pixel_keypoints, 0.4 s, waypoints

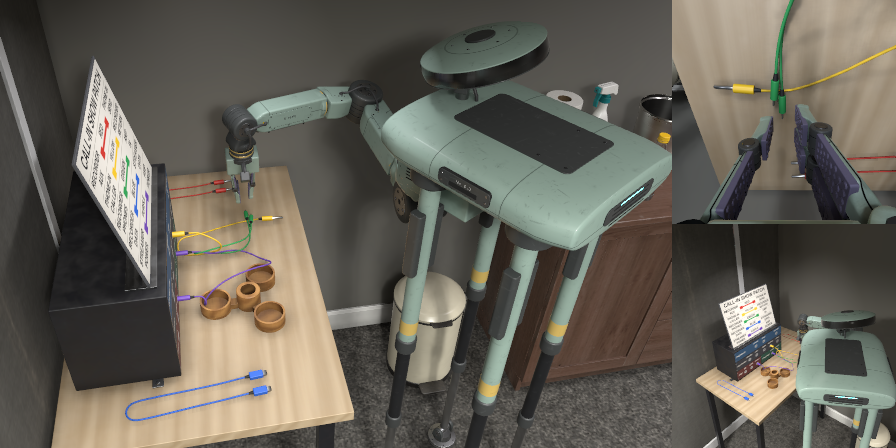R -254 -86 1790, -6 68 73, -98 11 -18, 23. Base. Camera 1154, 3 -78 -62

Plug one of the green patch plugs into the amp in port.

R406417534414462532402464533 B500500500
